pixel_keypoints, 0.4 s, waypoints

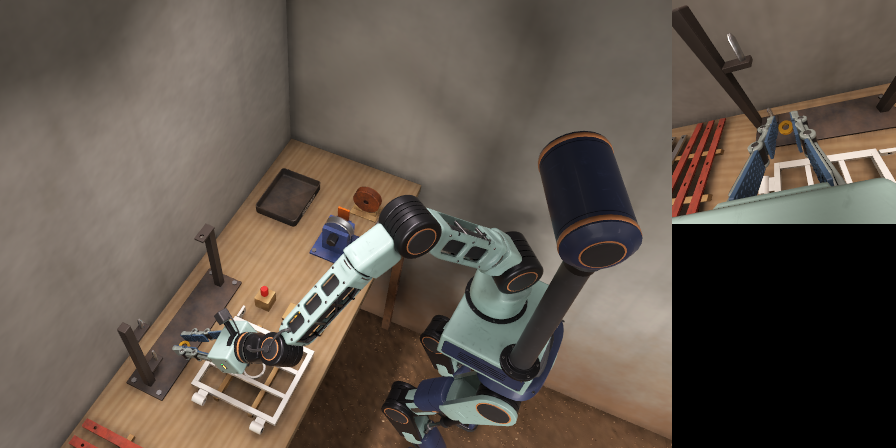R -334 267 1380, -81 7 59, 36 -73 58, 24. Camera 1387, 3 -62 -79

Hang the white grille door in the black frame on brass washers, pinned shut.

R361680501320688501328669497
